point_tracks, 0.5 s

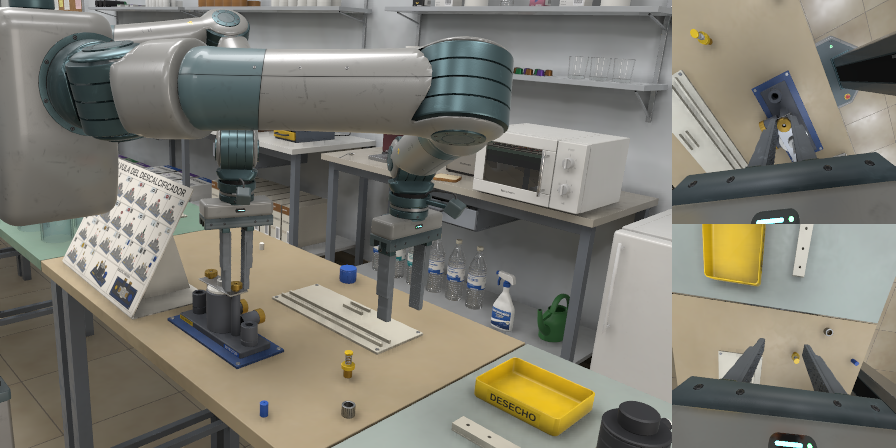R 111 143 1086, -5 96 28, -73 16 -66, 70. L -193 113 1212, -5 96 29, -91 7 -42, 25. Base. Camera 590, 5 -96 -28
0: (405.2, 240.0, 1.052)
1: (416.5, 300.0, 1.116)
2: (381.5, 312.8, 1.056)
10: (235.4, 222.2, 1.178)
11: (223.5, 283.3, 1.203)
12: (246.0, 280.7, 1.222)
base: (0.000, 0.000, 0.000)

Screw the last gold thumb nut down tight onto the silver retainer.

0: (405.4, 240.1, 1.052)
1: (416.8, 300.2, 1.115)
2: (381.8, 313.0, 1.056)
10: (235.5, 222.2, 1.178)
11: (224.9, 286.7, 1.187)
12: (244.8, 277.5, 1.237)
